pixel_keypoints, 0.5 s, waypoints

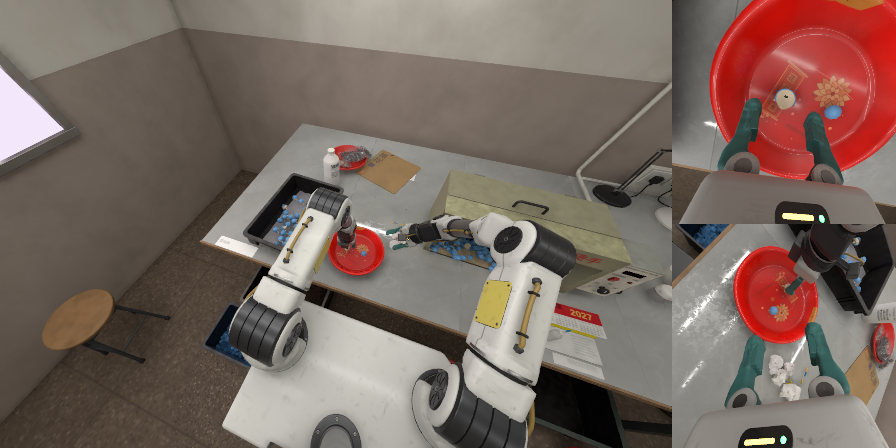R 215 58 842, -61 25 75, -43 -90 -5, 46. L 49 89 1009, 5 43 90, 97 20 -15, 48. Camera 1676, 0 -60 -80

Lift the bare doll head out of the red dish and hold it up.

R581527533551539521549515518 L510519543517536537503531539
